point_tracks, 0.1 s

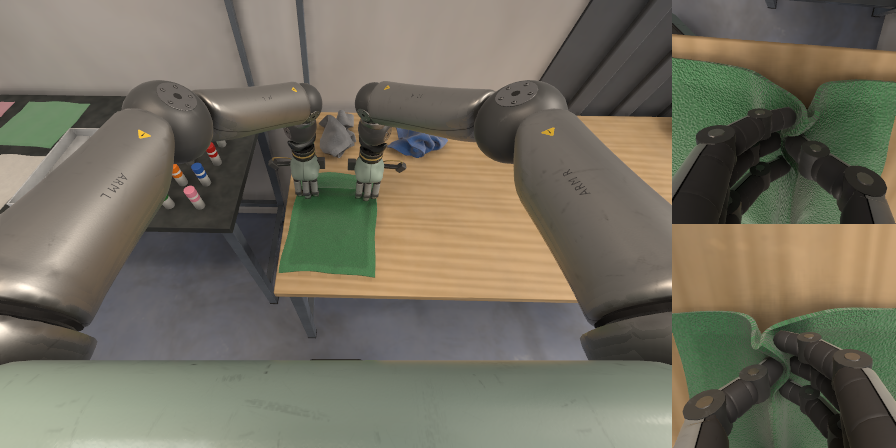R 88 -95 824, 0 53 85, -2 84 -53, 3, tips 0 -10 145, 23 1 145, 0 11 147, -23 2 146. L -82 -101 830, 0 54 84, 3 -84 54, 2, tips 0 10 144, 23 0 144, 0 -9 147, -23 0 146. Base. Head 0 57. Camera 1498, 0 -54 -84
0: (368.6, 162.7, 0.722)
1: (364.2, 188.5, 0.830)
2: (364.4, 194.5, 0.817)
3: (0.000, -0.010, 0.145)
4: (0.023, 0.001, 0.145)
5: (0.000, 0.011, 0.147)
6: (-0.023, 0.002, 0.146)
10: (304.0, 160.7, 0.729)
11: (308.2, 186.9, 0.835)
12: (307.6, 192.4, 0.824)
13: (0.000, 0.010, 0.144)
14: (0.023, 0.000, 0.144)
15: (0.000, -0.009, 0.147)
16: (-0.023, 0.000, 0.146)
base: (0.000, 0.000, 0.000)
head: (0.000, 1.000)

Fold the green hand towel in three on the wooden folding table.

0: (370.1, 156.7, 0.699)
1: (365.4, 184.4, 0.805)
2: (365.7, 189.7, 0.795)
3: (0.000, 0.001, 0.140)
4: (0.023, -0.001, 0.144)
5: (0.000, 0.003, 0.144)
6: (-0.023, -0.004, 0.144)
10: (303.3, 155.0, 0.704)
11: (307.7, 183.1, 0.810)
12: (307.1, 188.3, 0.800)
13: (0.000, 0.001, 0.140)
15: (0.000, -0.003, 0.144)
16: (-0.023, 0.004, 0.144)
